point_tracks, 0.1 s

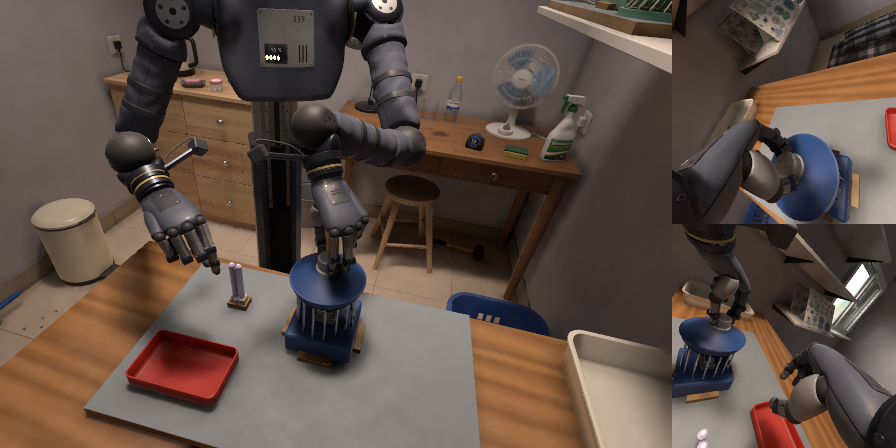R -206 64 602, 31 88 37, 57 14 -81, 17, tips 15 24 125, 16 69 126, 6 44 75, -10 40 66, -21 39 59. L -11 60 625, -6 83 56, -48 -52 71, 30, tips 15 -21 124, 24 -66 126, 6 -67 125, -10 -43 56, -22 -41 51. Base. Camera 614, 6 -82 -57
0: (174.4, 195.6, 0.557)
1: (205.6, 259.5, 0.617)
2: (212.3, 264.7, 0.587)
3: (0.015, 0.024, 0.125)
4: (0.016, 0.069, 0.126)
5: (0.006, 0.044, 0.075)
6: (-0.010, 0.040, 0.066)
7: (-0.021, 0.039, 0.059)
10: (332.5, 197.1, 0.558)
11: (321.7, 250.0, 0.643)
12: (335.4, 267.2, 0.607)
13: (0.015, -0.021, 0.124)
14: (0.024, -0.066, 0.126)
15: (0.006, -0.067, 0.125)
16: (-0.010, -0.043, 0.056)
17: (-0.022, -0.041, 0.051)
base: (0.000, 0.000, 0.000)

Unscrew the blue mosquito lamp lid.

0: (174.7, 195.3, 0.557)
1: (205.8, 259.2, 0.617)
2: (212.7, 264.5, 0.587)
4: (0.015, 0.069, 0.126)
10: (333.3, 197.2, 0.558)
11: (322.5, 249.6, 0.644)
12: (336.4, 267.1, 0.608)
13: (0.015, -0.020, 0.124)
14: (0.024, -0.067, 0.126)
15: (0.006, -0.068, 0.125)
16: (-0.010, -0.042, 0.056)
